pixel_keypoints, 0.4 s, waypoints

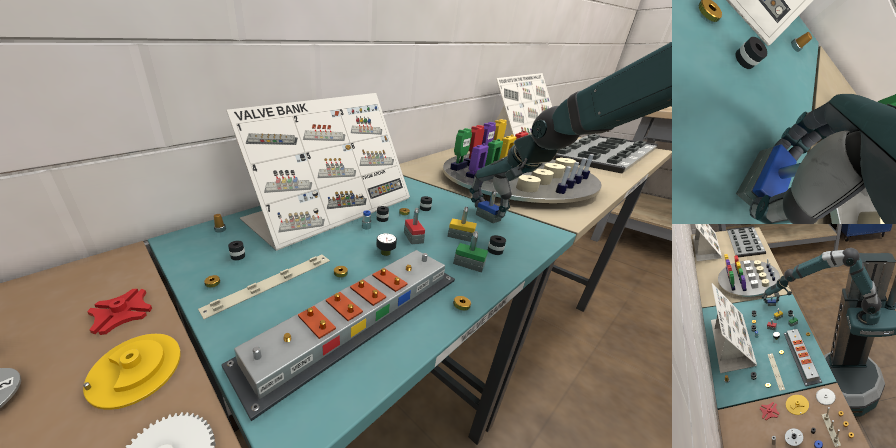R 370 -42 758, 18 83 53, -42 -42 81, 49, tips 15 14 125, 21 77 125, 4 78 125. Base. Camera 360, -2 -88 -47

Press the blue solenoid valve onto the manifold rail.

R663401510659481507644467496t501504500i500497500m500499500 B500500500
